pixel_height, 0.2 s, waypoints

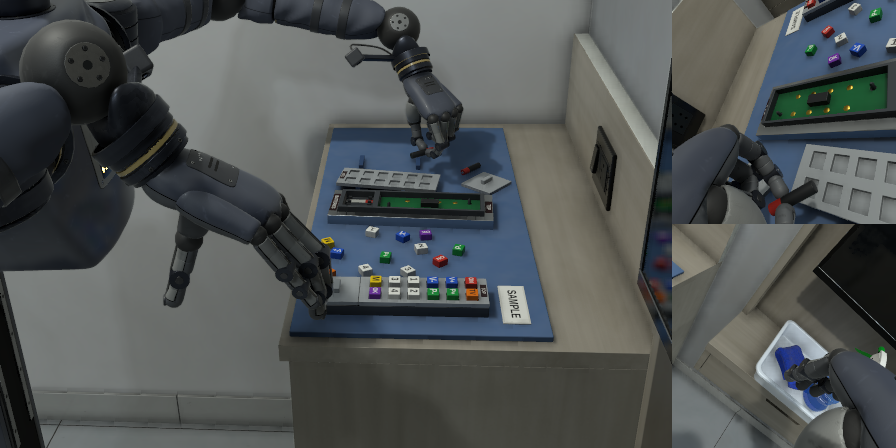R -86 383 612, 0 100 0, 100 0 0, 96, tips 15 -12 123, 21 106 124, 4 106 125, -13 107 122, -28 104 102. L 139 591 1359, 2 100 -3, -51 3 86, 0, tips 17 -35 106, 19 -55 108, 6 -44 65, -10 -40 59, -21 -39 53. Base. Camera 643, -1 47 89, 100 3 0

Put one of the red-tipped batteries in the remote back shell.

R244291260 L405166052500530501501t501495498i501506497m500499498r500499498l500499498 B500500500
